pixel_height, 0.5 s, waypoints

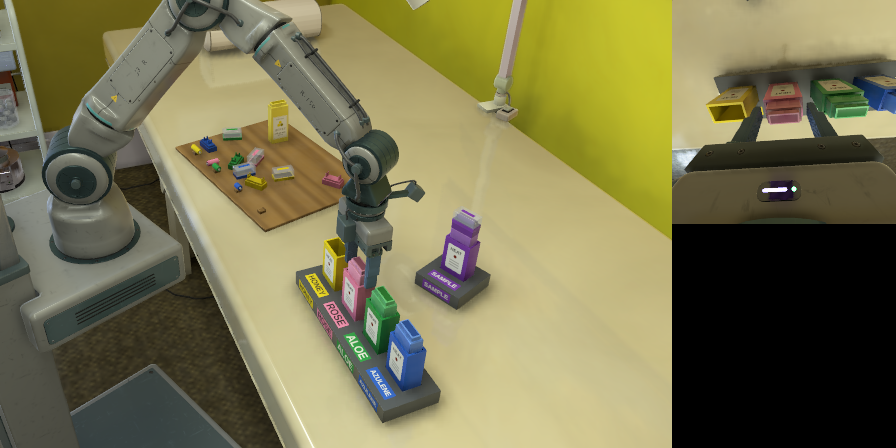R 77 757 910, 0 100 0, 42 0 -91, 64. Base. Camera 886, 3 59 81, 100 -4 0

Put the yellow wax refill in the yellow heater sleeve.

R354222194500500500500 B500500500
